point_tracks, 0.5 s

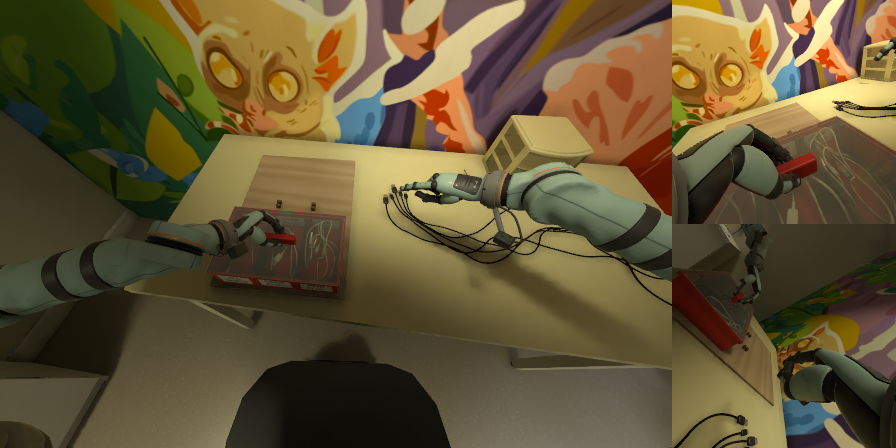R 193 -58 493, -23 15 96, -84 -52 -12, 0, tips 27 65 79, 24 92 102, 5 34 54. L -126 31 506, 54 47 70, -5 85 -53, 9, tips 13 -29 104, 18 -50 105, 4 -51 105. Base. Head 2 44. Camera 533, -1 -55 -84
0: (468.5, 177.2, 0.378)
1: (428.0, 198.8, 0.494)
2: (420.6, 193.8, 0.492)
3: (0.027, 0.065, 0.079)
4: (0.024, 0.092, 0.102)
5: (0.005, 0.034, 0.054)
10: (231.9, 209.6, 0.422)
11: (276.9, 243.0, 0.499)
12: (279.4, 231.4, 0.514)
13: (0.013, -0.029, 0.104)
14: (0.018, -0.050, 0.105)
15: (0.004, -0.051, 0.105)
base: (0.000, 0.000, 0.000)
head: (0.028, 0.768)

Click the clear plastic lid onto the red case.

0: (468.7, 177.3, 0.378)
1: (428.2, 198.9, 0.494)
2: (420.8, 194.0, 0.492)
3: (0.028, 0.066, 0.079)
5: (0.004, 0.034, 0.054)
10: (234.2, 213.5, 0.432)
11: (278.5, 243.8, 0.510)
12: (280.1, 236.0, 0.521)
13: (0.016, -0.046, 0.098)
14: (0.017, -0.037, 0.100)
15: (0.004, -0.047, 0.103)
head: (0.026, 0.766)
